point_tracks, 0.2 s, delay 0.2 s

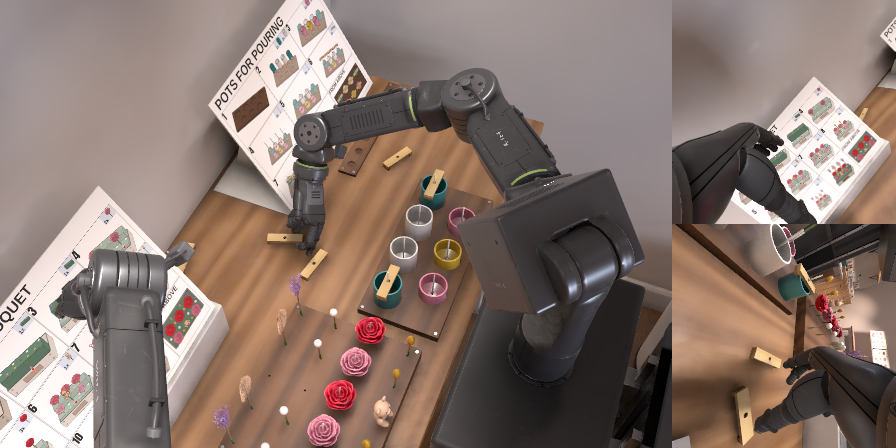R -74 11 1397, -49 55 68, 36 84 -42, 61, tips 18 6 107, 21 90 104, 5 71 105, -8 32 53, -18 32 48. L -272 114 899, 4 59 80, 83 43 -36, 81, tips 13 10 103, 18 -89 104, 3 -90 105, -11 -90 102, -24 -88 86. Base. Camera 1993, -4 -59 -81
0: (326.2, 192.5, 1.315)
1: (289.1, 211.1, 1.414)
2: (303.4, 246.9, 1.380)
3: (0.018, 0.006, 0.107)
4: (0.021, 0.090, 0.104)
5: (0.005, 0.071, 0.105)
6: (-0.008, 0.032, 0.053)
7: (-0.018, 0.032, 0.048)
10: (82.1, 262.1, 0.802)
11: (143.2, 335.8, 0.881)
12: (84.2, 296.7, 0.917)
13: (0.013, 0.010, 0.103)
14: (0.018, -0.089, 0.104)
15: (0.003, -0.090, 0.105)
16: (-0.011, -0.090, 0.102)
17: (-0.024, -0.088, 0.086)
base: (0.000, 0.000, 0.000)

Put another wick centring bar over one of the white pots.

0: (326.2, 192.5, 1.315)
1: (287.4, 207.0, 1.418)
2: (305.2, 251.2, 1.376)
3: (0.013, -0.008, 0.104)
4: (0.020, 0.088, 0.104)
5: (0.006, 0.089, 0.105)
6: (-0.008, 0.034, 0.056)
7: (-0.018, 0.032, 0.049)
10: (82.3, 262.2, 0.802)
11: (143.3, 335.8, 0.881)
12: (84.3, 296.7, 0.917)
